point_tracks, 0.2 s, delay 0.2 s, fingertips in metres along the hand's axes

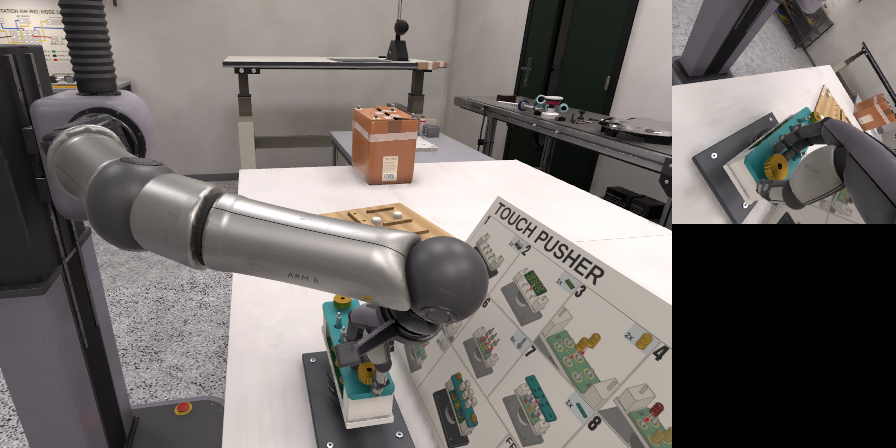R 38 171 499, -1 92 40, -38 -38 85, 32, tips 13 17 104, 20 62 105, 5 62 105, -9 34 55. Base. Camera 1220, 2 -92 -39
0: (371.7, 281.8, 0.451)
1: (377.8, 386.8, 0.477)
2: (358.0, 356.7, 0.521)
3 thumb: (0.013, 0.017, 0.104)
4 index: (0.020, 0.062, 0.105)
5 middle: (0.005, 0.062, 0.105)
6 ring: (-0.009, 0.034, 0.055)
base: (0.000, 0.000, 0.000)

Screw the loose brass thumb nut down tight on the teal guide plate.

0: (371.9, 281.1, 0.453)
1: (384.9, 382.1, 0.485)
2: (350.8, 359.9, 0.517)
